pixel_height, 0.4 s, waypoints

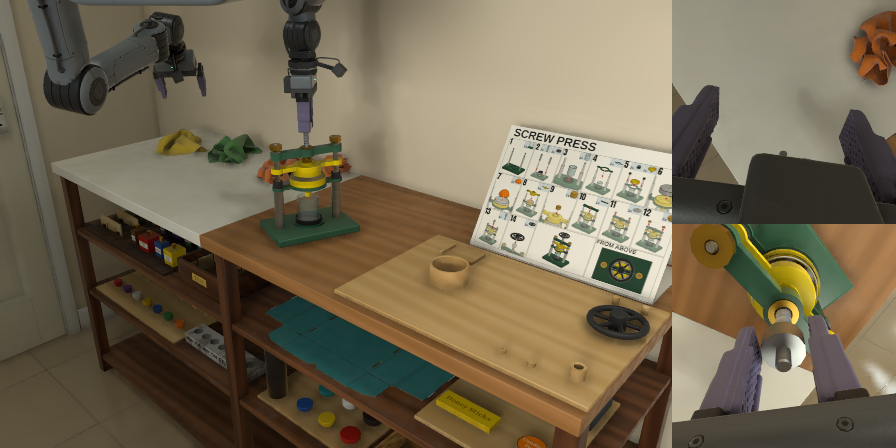R -79 372 1444, 0 100 0, -9 0 -100, 37. L -414 328 1654, -2 83 56, 100 -2 7, 94. Base. Camera 648, -1 40 92, 100 2 0

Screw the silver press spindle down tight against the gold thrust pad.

R305124276500400500500 L183090320 B500500500
